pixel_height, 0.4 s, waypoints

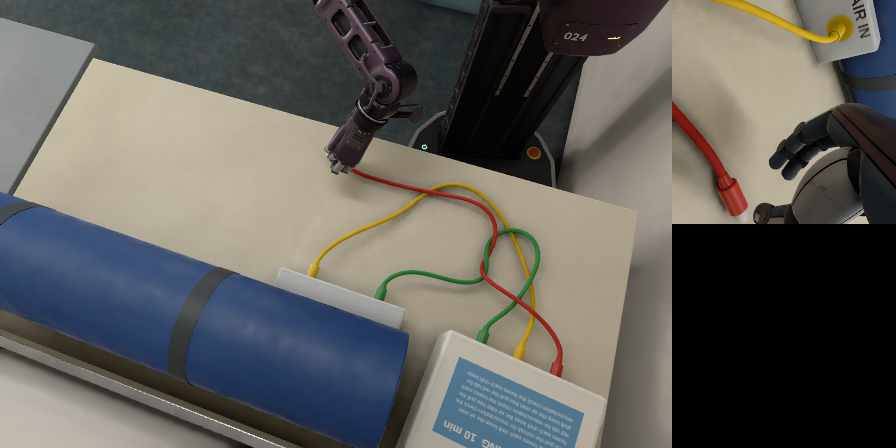R -28 831 411, -34 89 30, -40 16 -90, 27, tips 12 20 104, 20 59 105, 6 59 105, -8 34 55, -18 33 50. Base. Camera 898, -5 95 31, 100 5 0

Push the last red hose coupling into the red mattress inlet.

R340157036481497515499t500500500i501500500m500499500r500500500l500500500
